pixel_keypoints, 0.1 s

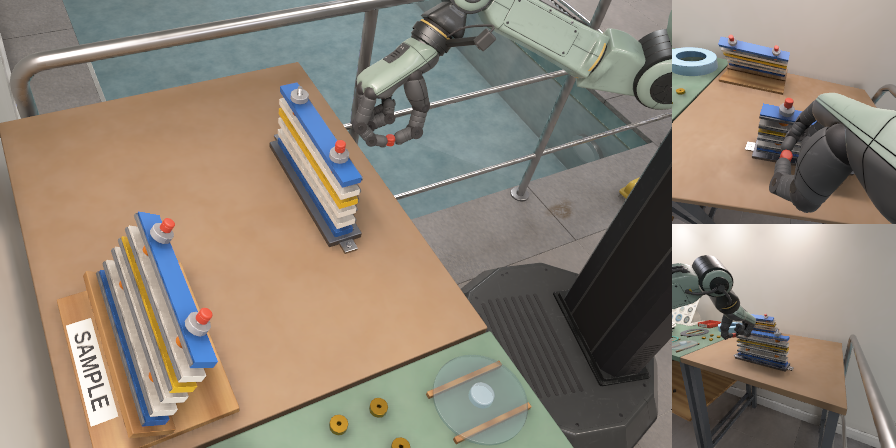R 84 -124 1018, 1 90 44, -97 12 -22, 3, tips 22 39 128, 25 69 131, 8 54 78, -14 51 69. Base. Camera 812, 9 -65 -75

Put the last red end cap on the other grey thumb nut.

R524225494531338497520341497t501505499i501495498m500500499r500500499 B500500500
